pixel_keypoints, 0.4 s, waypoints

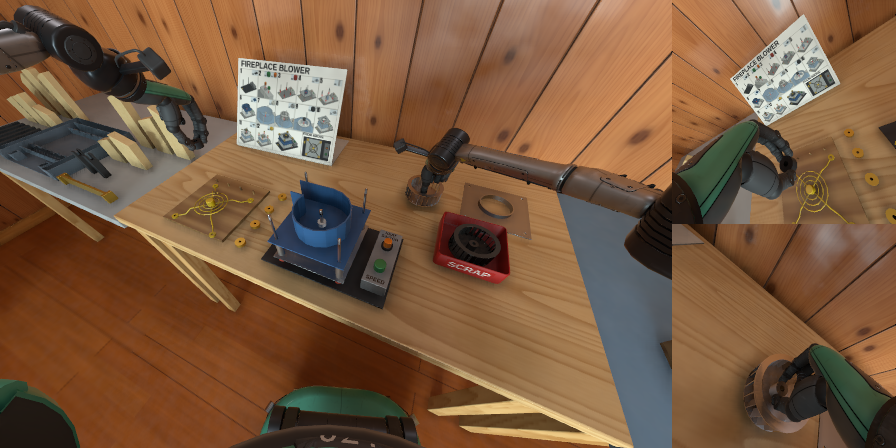R 268 -106 680, 2 66 76, 41 -69 59, 7, tips 15 30 125, 15 61 126, 7 44 65, -9 41 58, -21 40 52. L -313 -185 497, 0 64 77, -18 75 -63, 17, tips 15 -30 124, 24 -62 125, 6 -62 125, -10 -43 56, -22 -42 51. Base. Head 4 41. Camera 480, -1 -66 -75

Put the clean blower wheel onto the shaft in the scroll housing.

R600390489587446494588440486t500508498i501491498m500501498r499501499l500501499 L327283499356378509362370490t502483495i497511496m500507498r500501500l500500500 B500500500
